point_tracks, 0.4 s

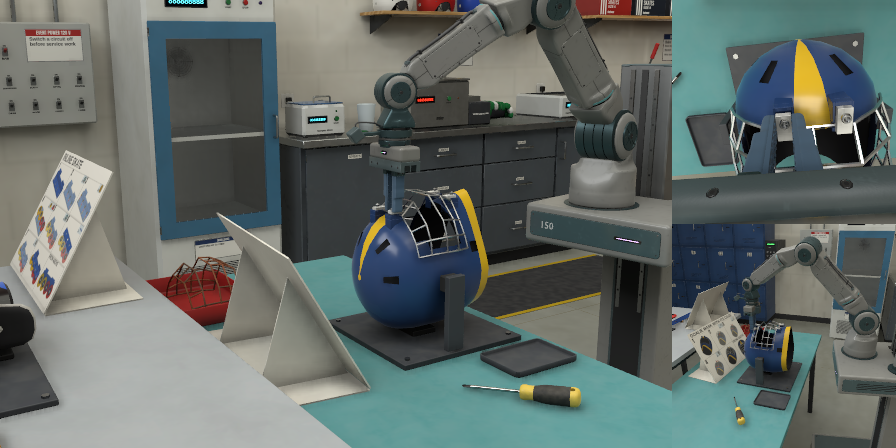R 115 -37 1517, 0 98 21, -50 -19 85, 13. Base. Camera 1331, -1 -98 -22
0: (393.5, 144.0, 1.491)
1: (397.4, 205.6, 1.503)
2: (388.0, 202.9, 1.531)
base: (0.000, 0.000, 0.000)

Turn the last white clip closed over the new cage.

0: (392.8, 144.9, 1.494)
1: (396.7, 206.3, 1.507)
2: (388.3, 203.9, 1.532)
